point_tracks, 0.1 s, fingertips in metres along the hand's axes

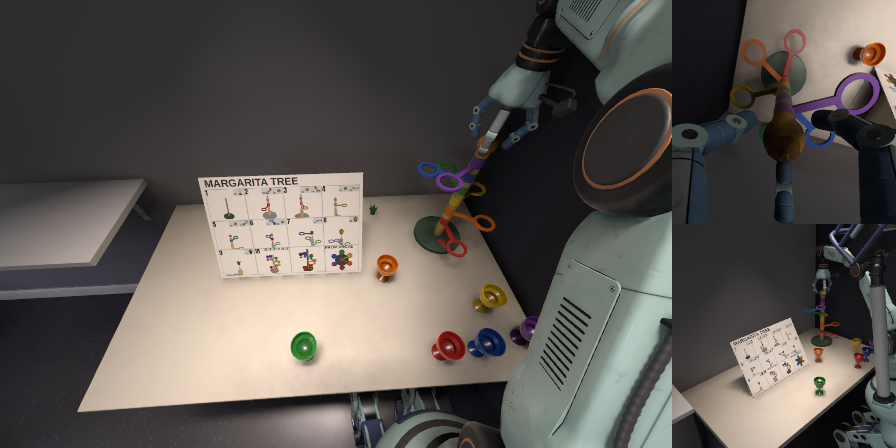R 342 -184 530, 0 62 79, -99 -11 9, 60, tips 0 -38 147, 33 19 147, -33 19 147. Base. Camera 666, 0 -62 -79
0: (521.4, 82.3, 0.436)
1: (507.0, 142.1, 0.527)
2: (469.6, 139.2, 0.534)
3 thumb: (0.000, -0.038, 0.147)
4 index: (0.033, 0.019, 0.147)
5 middle: (-0.033, 0.019, 0.147)
base: (0.000, 0.000, 0.000)

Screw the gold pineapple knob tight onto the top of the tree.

0: (521.1, 82.3, 0.436)
1: (502.1, 137.3, 0.539)
2: (473.4, 144.1, 0.522)
5 middle: (-0.033, 0.019, 0.146)
